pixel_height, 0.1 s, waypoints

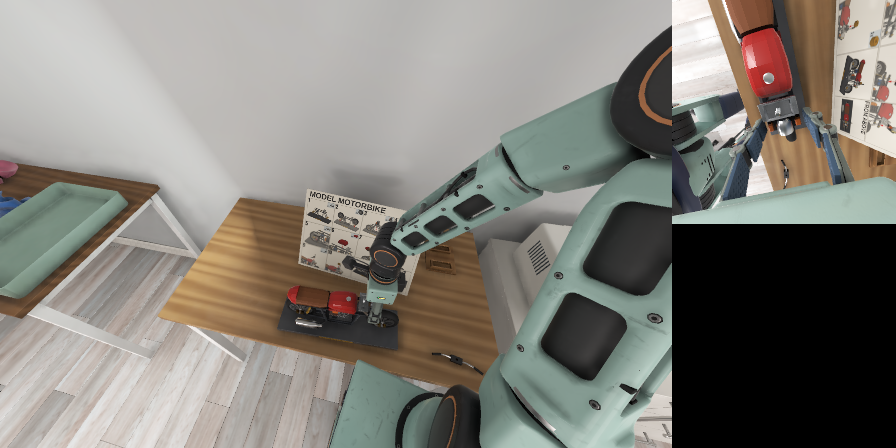R 105 639 257, 0 100 0, 15 0 99, 64. Base. Camera 803, 0 76 65, 100 0 0

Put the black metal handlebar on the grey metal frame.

R373304165499500500500 B500501500
